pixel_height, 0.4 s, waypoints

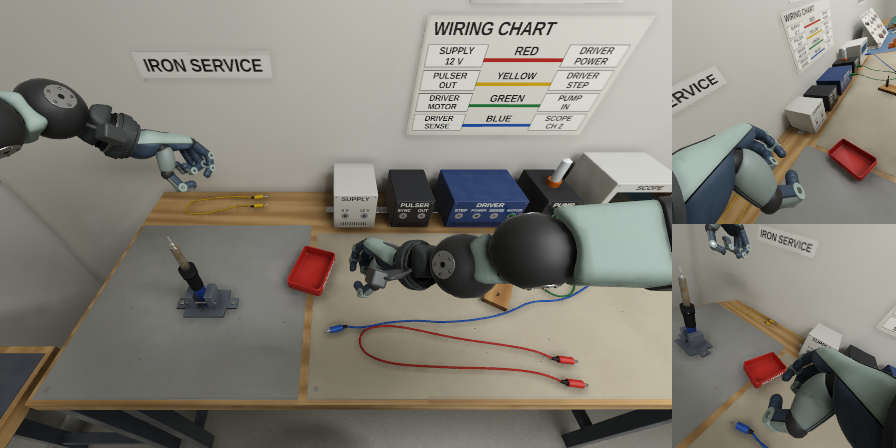R 29 406 274, -49 87 -8, -15 0 99, 12, tips 14 22 90, 15 57 92, 5 37 62, -9 33 55. L -232 309 407, 40 90 -18, -43 1 -90, 11, tips 14 -23 91, 14 -56 92, 6 -37 62, -8 -34 55. Base. Head 0 45. Camera 569, 0 71 70, 100 0 0

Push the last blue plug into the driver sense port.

R354318029499488500501t500500501i500501500m500500500r500500500 L202182260500500500501t500500499i500500500m500500500r500500500
